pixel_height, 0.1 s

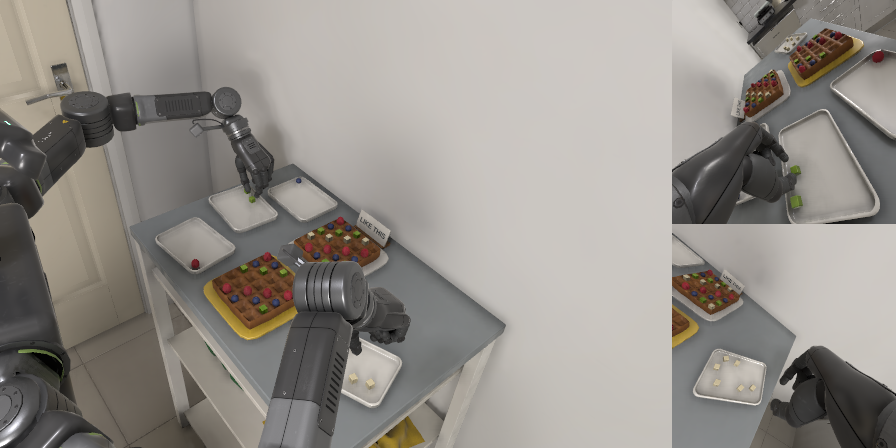R 87 653 516, 0 100 0, 74 0 67, 12, tips 15 27 125, 15 66 126, 6 44 74, -10 40 66, -22 39 60. L -162 788 1077, 0 100 0, -75 0 67, 9, tips 15 -30 124, 15 -63 125, 6 -44 74, -10 -40 66, -22 -39 60. Base. Camera 827, 4 63 77, 100 -6 0

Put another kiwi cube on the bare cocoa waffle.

R365340174500500500499t500500500i500500500m500500500r500500500l500500500 L251194029500503500502t500501500i500498500m500500500r500500500l500500500 B500500500
